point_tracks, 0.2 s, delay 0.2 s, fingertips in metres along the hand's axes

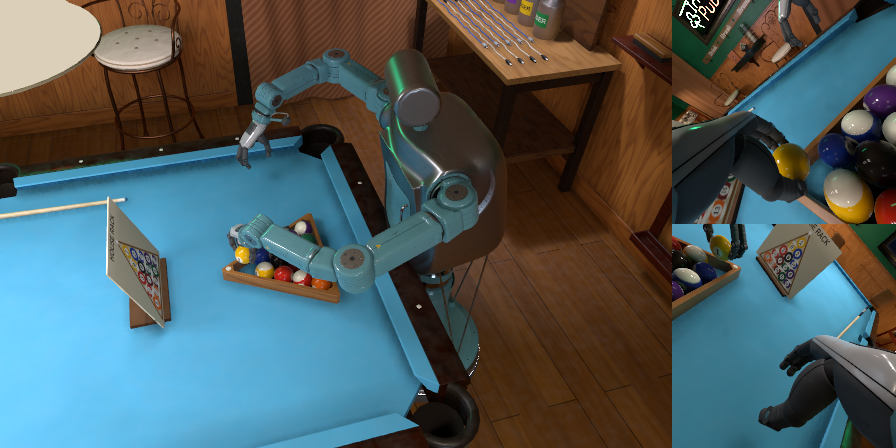R -260 -215 1926, 14 65 74, -83 49 -28, 63, tips 15 8 124, 21 86 126, 4 85 126. L -265 83 1682, -7 68 73, 64 59 -49, 51, tips 15 -13 124, 21 -79 125, 4 -78 125. Base. Camera 2063, 1 -73 -68
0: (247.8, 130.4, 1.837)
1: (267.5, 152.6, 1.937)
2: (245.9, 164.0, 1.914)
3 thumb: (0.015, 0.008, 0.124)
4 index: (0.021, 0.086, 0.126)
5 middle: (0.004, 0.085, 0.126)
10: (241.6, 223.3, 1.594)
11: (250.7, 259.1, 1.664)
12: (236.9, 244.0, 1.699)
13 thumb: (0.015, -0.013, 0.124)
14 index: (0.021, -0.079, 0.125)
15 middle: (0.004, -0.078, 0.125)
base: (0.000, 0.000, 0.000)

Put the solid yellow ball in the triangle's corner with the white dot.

0: (247.9, 130.3, 1.837)
1: (267.6, 152.5, 1.938)
2: (246.0, 164.0, 1.914)
3 thumb: (0.015, 0.007, 0.124)
5 middle: (0.004, 0.086, 0.126)
10: (241.6, 225.3, 1.599)
11: (249.1, 259.3, 1.673)
12: (238.1, 247.4, 1.701)
13 thumb: (0.016, -0.027, 0.123)
14 index: (0.020, -0.071, 0.125)
15 middle: (0.004, -0.073, 0.124)
